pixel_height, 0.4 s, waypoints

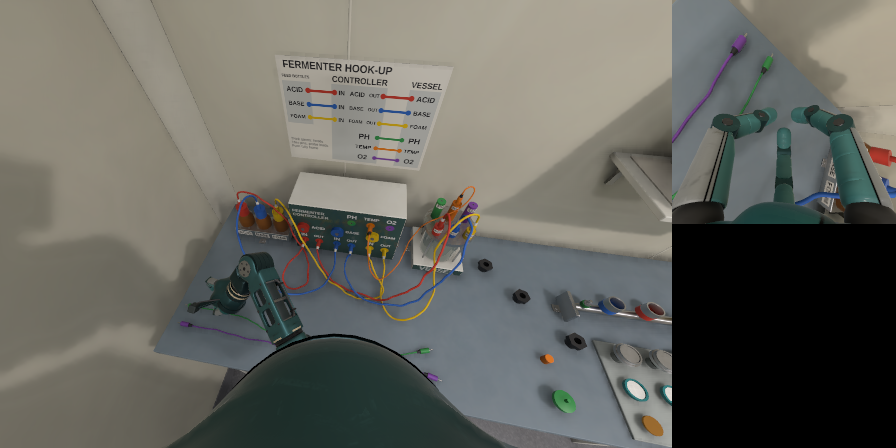R -347 720 303, -63 69 34, 17 -31 94, 21, tips 0 -19 153, 16 9 152, -16 9 152. Base. Camera 815, 0 79 61, 100 0 0

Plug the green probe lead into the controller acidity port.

R207303053504456490501t500500500i500500500m500500500 B500500500
